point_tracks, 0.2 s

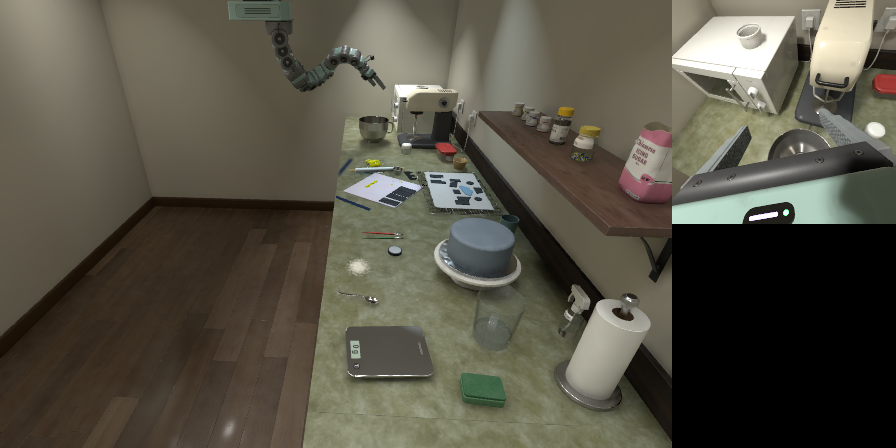R 277 -899 2456, 64 45 62, 44 45 -78, 110. Base. Camera 1727, 0 -87 -50
0: (366.7, 71.8, 2.382)
1: (372.4, 83.1, 2.507)
2: (382.9, 86.4, 2.405)
base: (0.000, 0.000, 0.000)

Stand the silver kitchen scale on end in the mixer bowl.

0: (366.7, 71.8, 2.381)
1: (372.4, 83.2, 2.507)
2: (382.9, 86.5, 2.405)
base: (0.000, -0.048, 0.000)
